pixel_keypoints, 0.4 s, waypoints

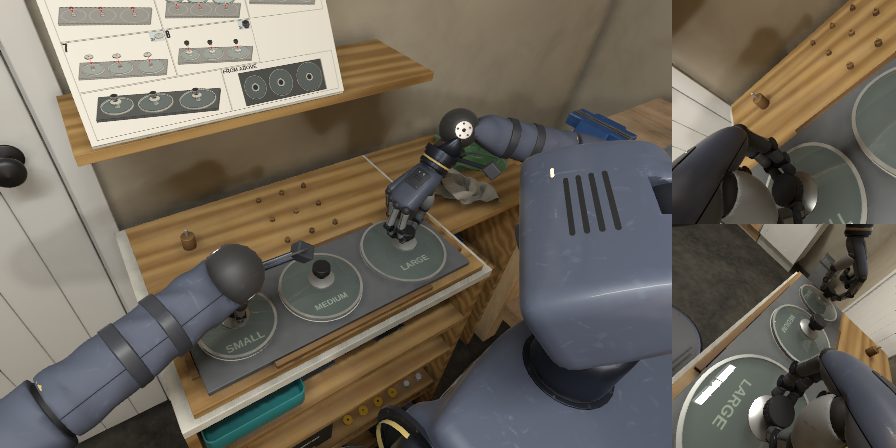R 144 14 858, -5 73 68, -80 38 -46, 25, tips 13 26 124, 25 67 126, 6 66 125, -10 40 63, -21 39 57. L -170 136 705, -5 74 67, 50 60 -62, 27, tips 16 -24 124, 23 -66 125, 6 -66 125, -10 -40 64, -21 -39 58. Base. Camera 671, 5 -73 -68

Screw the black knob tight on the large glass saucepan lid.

R580439501576510487562508513t504512497i498491498m500495498r500500495l500500497 L388546500393630505401609496t498491498i500505499m500506498r500500496l501499497 B500500500
